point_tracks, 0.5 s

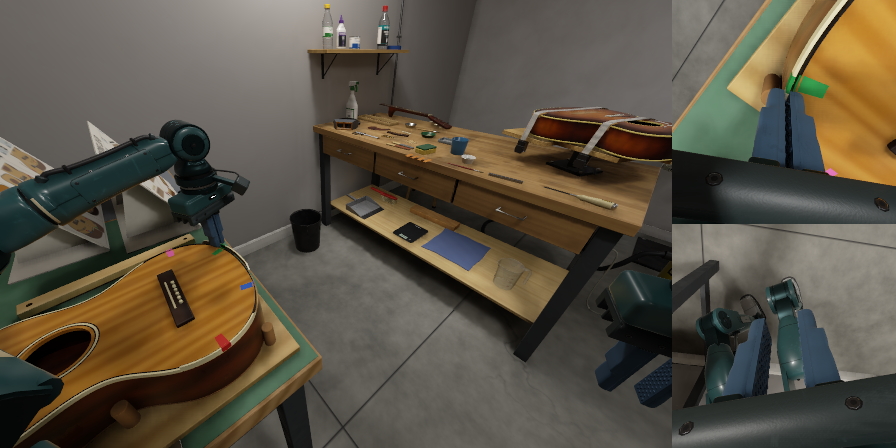R 302 164 266, 1 83 56, 88 26 -39, 22. L -255 33 552, 0 84 55, -36 51 -78, 2. Base. Camera 450, 0 -83 -56
0: (726.9, 308.0, 0.199)
1: (601.9, 372.6, 0.275)
2: (656.0, 393.1, 0.258)
10: (199.3, 187.5, 0.486)
11: (211.8, 241.6, 0.544)
12: (219.2, 235.8, 0.561)
base: (0.000, 0.000, 0.000)

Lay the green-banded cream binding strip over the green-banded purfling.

0: (726.9, 308.0, 0.199)
1: (602.0, 372.6, 0.275)
2: (656.0, 393.1, 0.258)
10: (198.4, 190.5, 0.486)
11: (211.3, 244.0, 0.544)
12: (218.2, 238.7, 0.559)
